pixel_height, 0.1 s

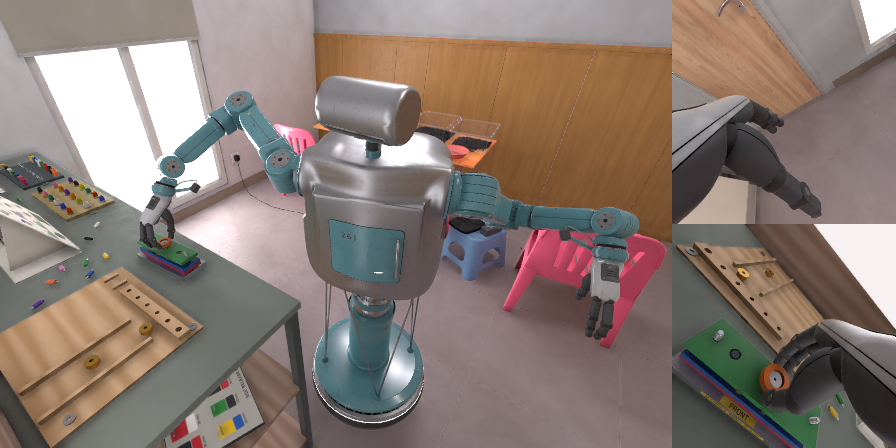R -528 589 802, -1 100 0, -47 -1 -88, 33, tips 15 22 124, 24 69 125, 7 70 125. L 585 627 538, 0 100 0, 31 0 95, 96, tips 15 12 123, 21 -106 124, 4 -106 125. Base. Camera 676, -1 56 83, 100 1 0

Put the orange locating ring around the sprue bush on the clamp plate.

R163241079500500500485t501513497i499493498m500493498 L584312050 B500500500
